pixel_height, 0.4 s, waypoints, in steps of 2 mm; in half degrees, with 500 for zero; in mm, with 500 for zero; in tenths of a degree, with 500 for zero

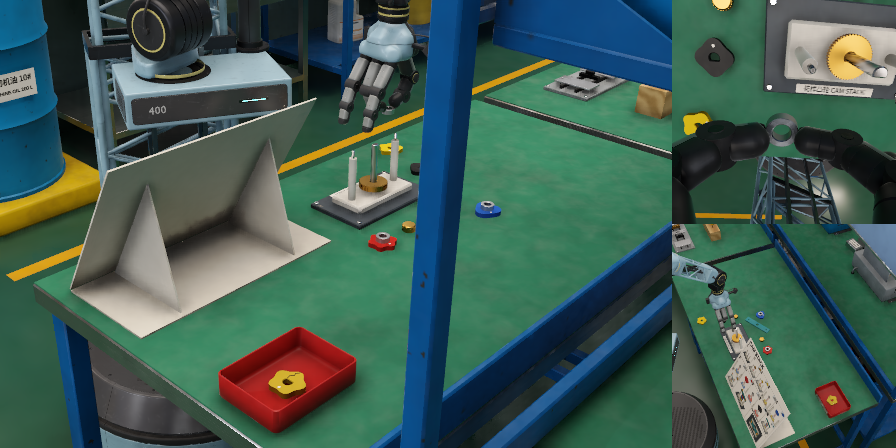R 114 628 1663, -2 100 -2, -66 -3 -75, 18, tips 0 -23 158, 30 95 176, 0 18 160, -30 94 176. Base. Camera 1640, 1 47 88, 100 -2 0

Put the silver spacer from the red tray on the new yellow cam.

R386118465501512499485t500509495i500500500m500485492r500500500 B500500500
